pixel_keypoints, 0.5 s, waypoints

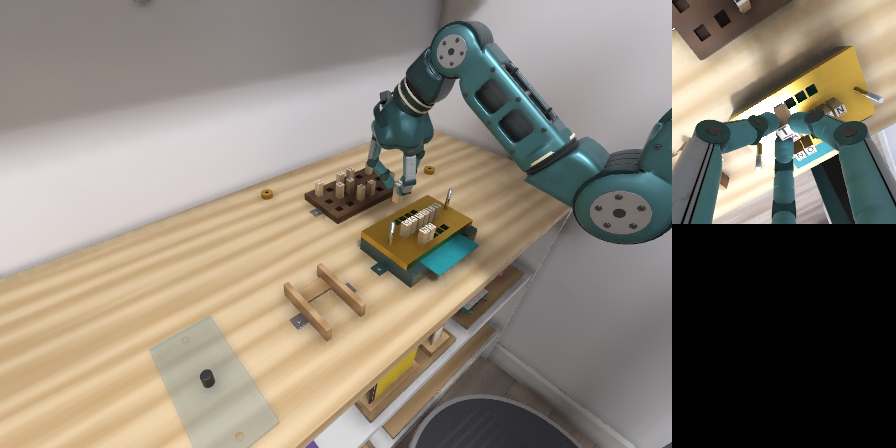R 116 -76 626, 8 70 71, 94 18 -29, 13, tips 0 -14 152, 12 7 152, -13 8 152. Base. Camera 1261, 2 -78 -63

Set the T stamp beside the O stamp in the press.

R614368435598459440609462445t500505498i492496496m508495496 B500500500
